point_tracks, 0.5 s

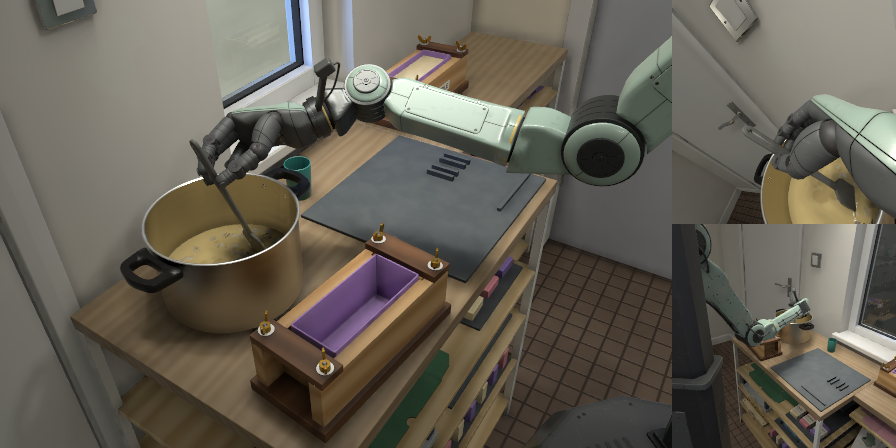R -176 -75 904, -53 75 -38, -80 -30 52, 13, tips 20 38 149, 30 70 150, 8 70 149, -13 51 67. Base. Camera 703, -4 -80 -60
0: (262.6, 115.9, 0.949)
1: (223.3, 175.0, 0.895)
2: (207.5, 169.2, 0.912)
3: (0.020, 0.038, 0.149)
4: (0.030, 0.070, 0.150)
5: (0.008, 0.070, 0.149)
6: (-0.013, 0.051, 0.067)
base: (0.000, 0.000, 0.000)

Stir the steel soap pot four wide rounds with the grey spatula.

0: (216.7, 120.8, 0.952)
1: (168.6, 175.2, 0.896)
2: (159.1, 170.5, 0.905)
3: (0.023, 0.057, 0.143)
4: (0.029, 0.060, 0.146)
5: (0.007, 0.062, 0.145)
6: (-0.013, 0.051, 0.068)
